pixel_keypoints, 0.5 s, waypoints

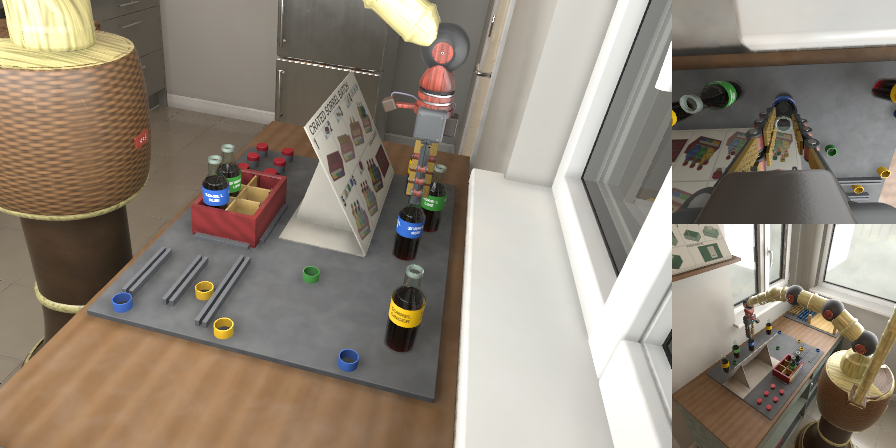R 162 -66 1031, -8 84 53, -23 50 -83, 26. Base. Camera 649, 9 -84 -53

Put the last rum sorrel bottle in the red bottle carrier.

R591353490581435480580442501 B500500500
